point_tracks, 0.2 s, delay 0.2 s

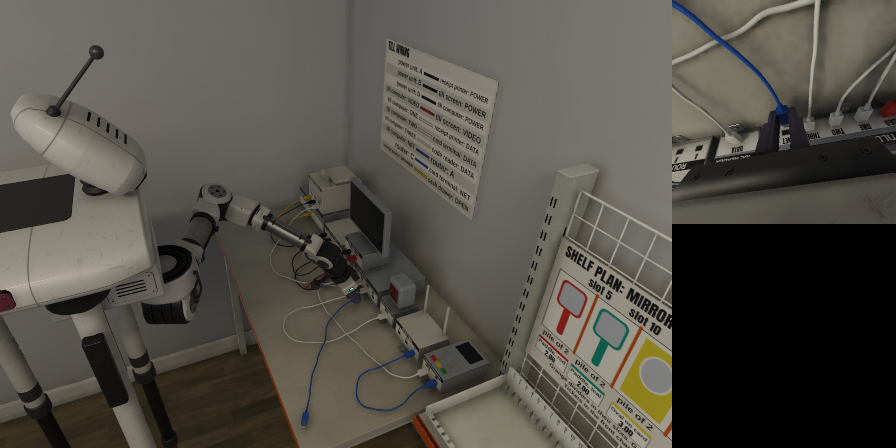R 63 239 1489, 39 66 64, -40 -50 77, 14. Base. Camera 1850, 0 -84 -55
0: (340.3, 274.8, 1.412)
1: (356.7, 299.9, 1.476)
2: (352.2, 293.4, 1.502)
base: (0.000, 0.000, 0.000)

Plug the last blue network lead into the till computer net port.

0: (344.1, 274.4, 1.418)
1: (359.3, 298.3, 1.487)
2: (356.6, 294.4, 1.502)
